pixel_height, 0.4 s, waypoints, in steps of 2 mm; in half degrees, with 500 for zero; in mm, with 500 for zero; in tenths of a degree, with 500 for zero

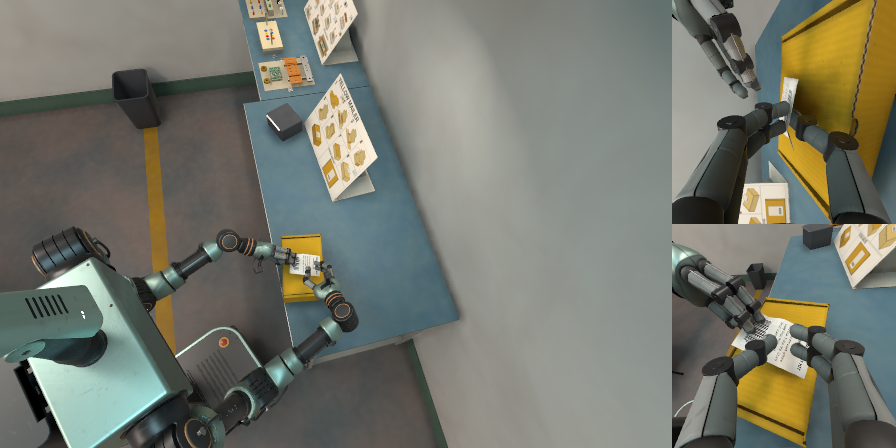R 24 1221 391, -41 47 78, 90 9 42, 13, tips 0 -16 146, 12 14 147, -12 14 146. L -48 1245 422, 89 44 -13, -45 89 -4, 0, tips 0 10 146, 12 -1 145, -12 -4 145. Base. Camera 2167, 7 91 42, 100 -8 0

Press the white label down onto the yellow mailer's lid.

R312264469500500500501t500500500i500500500m500500500 L290262452499500504500t500493497i500504498m500504499 B500500500
